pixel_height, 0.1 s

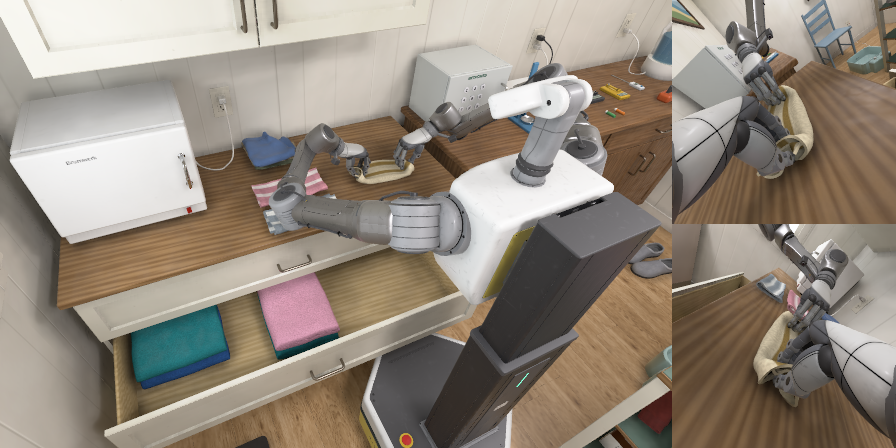R 285 901 1223, -19 98 -6, -93 -19 -30, 7, tips 17 39 134, 25 62 136, 7 63 136, -11 56 131. L 111 900 1164, 18 98 8, -89 20 -41, 8, tips 17 -38 134, 25 -61 136, 7 -64 136, -12 -57 132. Base. Camera 1375, 2 71 71, 100 -3 0

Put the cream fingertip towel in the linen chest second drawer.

R404161490500500499493t502516494i498490497m499493497r500498499 L359169491499500501492t501485495i498511496m500507498r500503498 B500500500
